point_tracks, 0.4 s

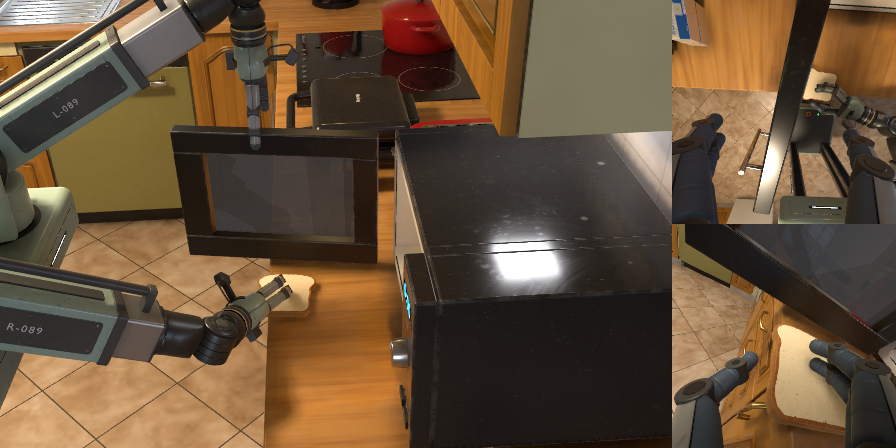R -133 134 1439, 23 -19 95, 82 -49 -30, 56, tips 0 -37 145, 12 36 146, -12 36 147. L -140 -182 1376, 3 84 55, 5 55 -84, 126, tips 0 75 145, 12 -74 147, -12 -74 147. Camera 904, -3 -84 -55
0: (240.8, 315.1, 1.324)
1: (247.1, 304.6, 1.450)
2: (279.6, 285.6, 1.427)
3: (0.000, -0.037, 0.145)
4: (0.012, 0.036, 0.146)
5: (-0.012, 0.036, 0.147)
10: (249.9, 56.1, 1.310)
11: (254.4, 139.3, 1.315)
12: (257.3, 103.5, 1.437)
13: (0.000, 0.075, 0.145)
14: (0.012, -0.074, 0.147)
15: (-0.012, -0.074, 0.147)

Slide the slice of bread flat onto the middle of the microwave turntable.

0: (237.2, 320.3, 1.326)
1: (246.9, 312.4, 1.451)
2: (273.8, 287.1, 1.428)
5: (-0.012, 0.034, 0.146)
10: (250.0, 56.1, 1.310)
11: (254.5, 139.4, 1.315)
12: (257.4, 103.5, 1.437)
